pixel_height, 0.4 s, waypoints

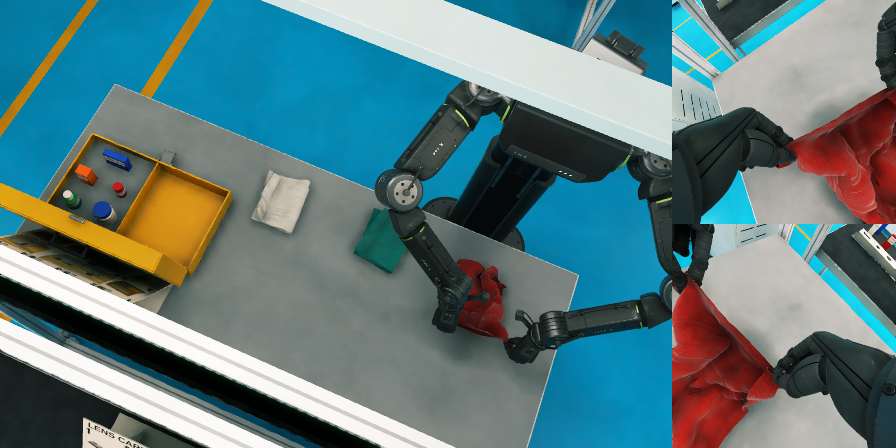R 419 1758 431, 23 90 36, -22 41 -89, 0, tips 15 38 102, 19 46 106, 3 42 103, -8 36 47, -18 35 43. L 576 1758 364, -3 89 45, 36 -41 84, 0, tips 13 -36 105, 23 -41 105, 5 -42 107, -9 -36 47, -18 -35 43. Base. Camera 1894, 6 93 37, 100 -6 0

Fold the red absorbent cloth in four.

R439338078491504502500t501518490i498486494m501492495r500499500l500500500 L496363077491500504501t503476489i494510495m499514492r500500500l500500500 B500500500
